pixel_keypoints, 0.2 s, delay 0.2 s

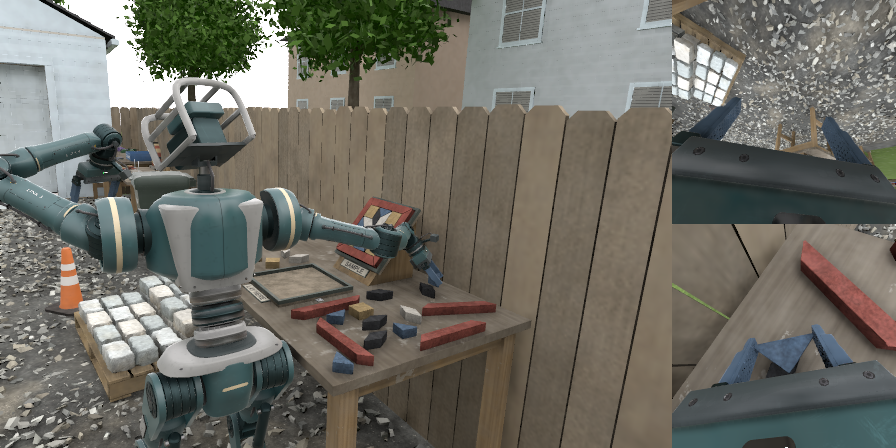R 371 196 1625, 61 79 0, -26 20 -94, 73. L -732 -75 1357, -41 82 40, -47 19 -86, 110. Base. Camera 623, 3 -97 -23

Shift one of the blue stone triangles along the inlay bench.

R572543488594584459582592476 L266410500
